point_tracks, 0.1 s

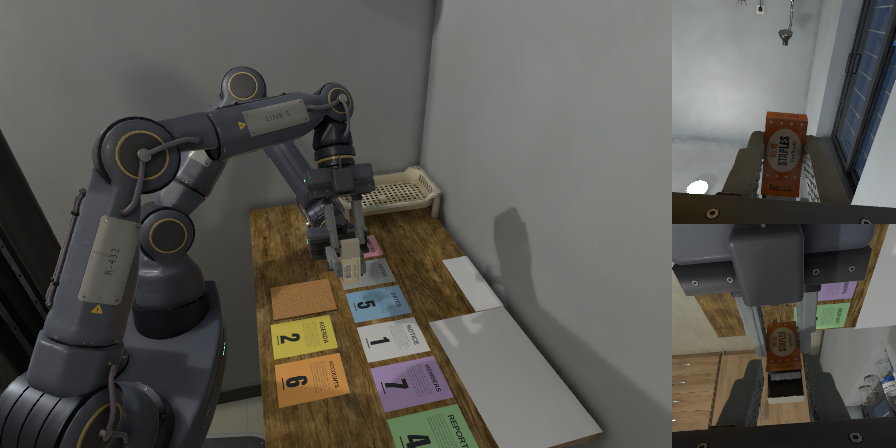R 19 25 683, 14 99 -1, 98 -14 16, 33. L 23 74 694, 21 44 -88, 98 -13 16, 30. Base. Camera 1572, -3 -82 -57
0: (335.9, 167.6, 0.685)
1: (330.7, 240.5, 0.679)
2: (361.4, 235.9, 0.688)
10: (334.3, 233.9, 0.799)
11: (362.9, 264.1, 0.698)
12: (334.3, 268.6, 0.689)
base: (0.000, 0.000, 0.000)

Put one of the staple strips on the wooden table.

0: (335.8, 167.6, 0.685)
1: (331.5, 240.3, 0.679)
2: (360.4, 236.0, 0.687)
10: (334.3, 233.9, 0.799)
11: (362.3, 264.2, 0.698)
12: (334.9, 268.5, 0.690)
